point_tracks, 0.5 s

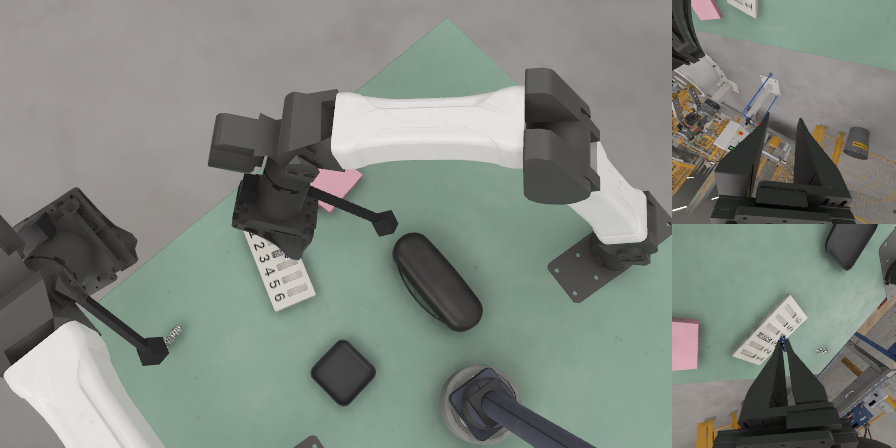R -52 36 884, -28 60 75, -5 77 -64, 7. L -255 30 775, -2 -42 91, -85 48 20, 37. Camera 929, 1 -28 -96
0: (318.9, 192.8, 0.795)
1: (296.6, 242.2, 0.893)
2: (294.9, 258.3, 0.876)
10: (83.6, 302.6, 0.666)
11: (97.6, 260.1, 0.781)
12: (136.1, 236.9, 0.769)

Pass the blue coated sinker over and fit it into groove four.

0: (309.8, 212.1, 0.792)
1: (289.1, 246.1, 0.899)
2: (292.2, 262.7, 0.889)
10: (82.9, 302.4, 0.665)
11: (96.6, 260.0, 0.780)
12: (135.0, 236.7, 0.768)
